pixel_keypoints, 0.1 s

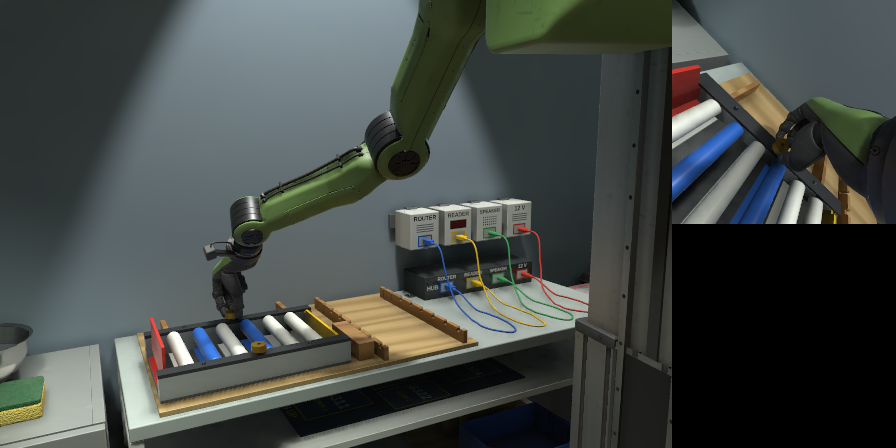R -201 173 1106, 10 97 23, -57 -13 81, 13, tips 10 36 123, 26 66 125, 6 62 124, -11 43 55. Base. Camera 437, -3 -98 -18

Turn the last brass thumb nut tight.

R390541503398631504395626495t512530486i497487496m499484492r500500500 B500500500
